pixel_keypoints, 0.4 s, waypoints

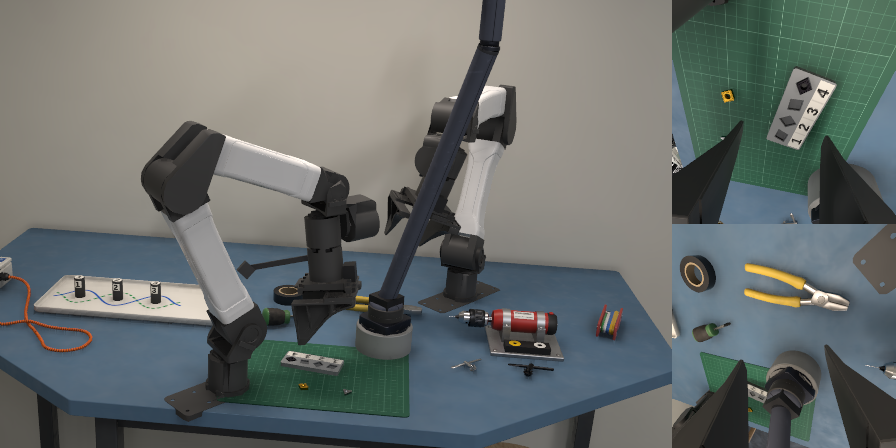R 130 20 1562, -37 89 28, 92 31 25, 68. L -51 178 1368, 8 98 20, 13 -21 97, 68. Camera 669, 5 -95 -31

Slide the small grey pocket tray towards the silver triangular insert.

R594429498548504495588524499 L465566499477655500461683503
